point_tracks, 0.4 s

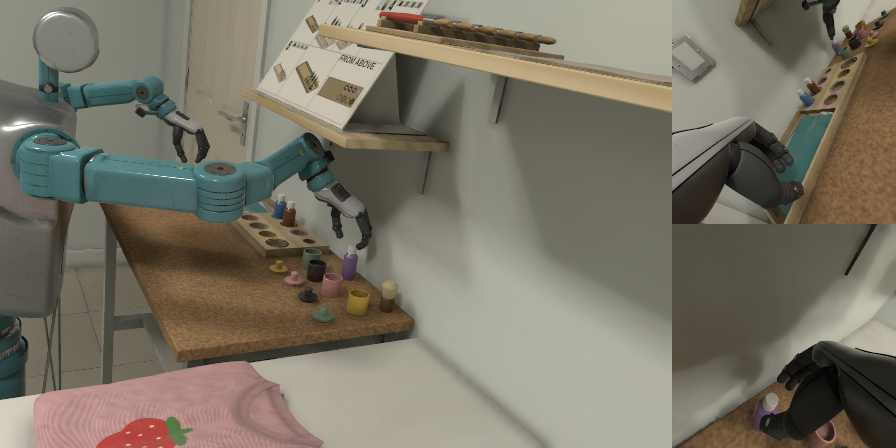R 34 30 1387, 6 82 57, 79 30 -53, 46, tips 15 16 125, 21 77 126, 4 77 125. L -414 -188 1764, 3 95 32, -100 2 4, 23, tips 15 -28 124, 21 -65 125, 4 -66 125. Base. Camera 563, 15 -94 -32
0: (347.2, 191.1, 1.319)
1: (338.3, 231.9, 1.405)
2: (362.0, 241.1, 1.370)
3: (0.015, 0.016, 0.125)
4: (0.021, 0.077, 0.126)
5: (0.004, 0.077, 0.125)
10: (185.8, 115.2, 1.726)
11: (182.9, 157.4, 1.765)
12: (197.8, 157.0, 1.763)
13: (0.015, -0.028, 0.124)
14: (0.021, -0.065, 0.125)
15: (0.004, -0.066, 0.125)
base: (0.000, 0.000, 0.000)

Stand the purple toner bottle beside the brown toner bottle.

0: (348.5, 201.8, 1.331)
1: (339.6, 241.6, 1.416)
2: (363.2, 251.0, 1.381)
10: (185.9, 115.2, 1.726)
11: (182.9, 157.5, 1.765)
12: (197.8, 157.1, 1.763)
13: (0.015, -0.027, 0.125)
14: (0.021, -0.066, 0.125)
